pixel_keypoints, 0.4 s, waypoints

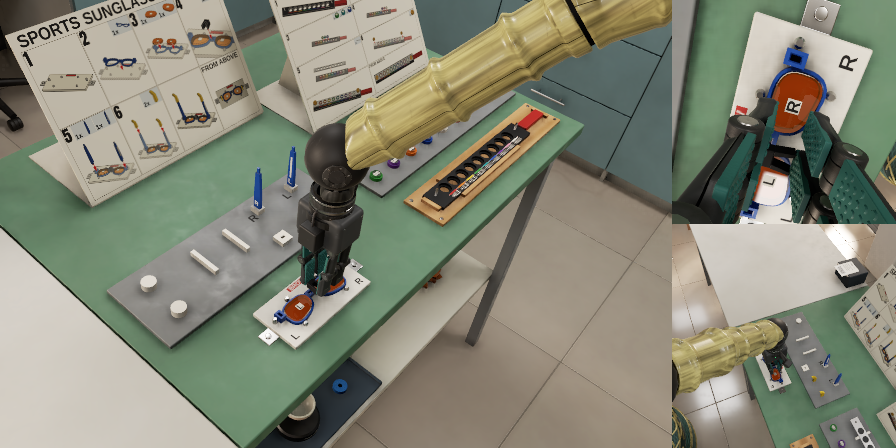R -21 76 1010, -10 71 70, 76 51 -40, 21. Camera 802, 10 -71 -70

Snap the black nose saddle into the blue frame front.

R493492504480570500489580508
